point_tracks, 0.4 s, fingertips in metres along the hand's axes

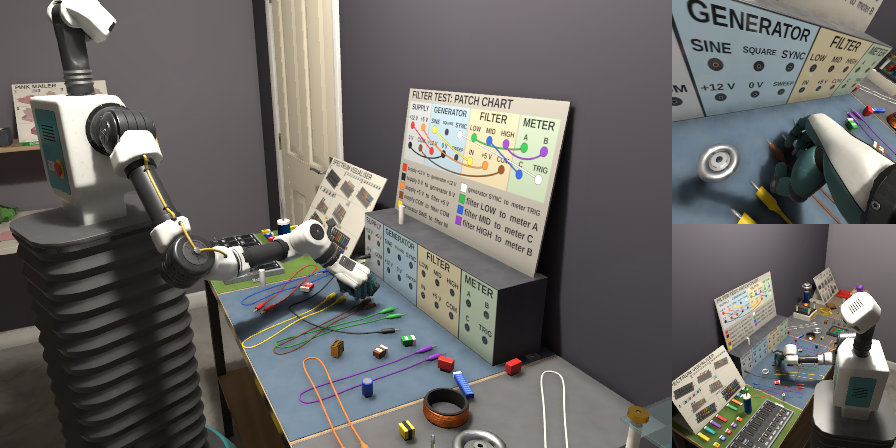R 63 190 1351, 15 81 57, 93 9 -36, 14, tips 17 26 106, 17 68 108, 6 44 75, -10 40 66, -21 39 59. Base. Camera 637, -3 -95 -32
0: (352.8, 259.7, 1.283)
1: (352.4, 293.3, 1.357)
2: (364.6, 295.1, 1.345)
3 thumb: (0.017, 0.026, 0.106)
4 index: (0.017, 0.068, 0.108)
5 middle: (0.006, 0.044, 0.075)
6 ring: (-0.010, 0.040, 0.066)
7 little: (-0.021, 0.039, 0.059)
base: (0.000, 0.000, 0.000)

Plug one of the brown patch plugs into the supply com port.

0: (362.9, 265.1, 1.284)
1: (357.5, 298.8, 1.357)
2: (370.5, 298.9, 1.354)
3 thumb: (0.017, 0.026, 0.107)
6 ring: (-0.010, 0.040, 0.067)
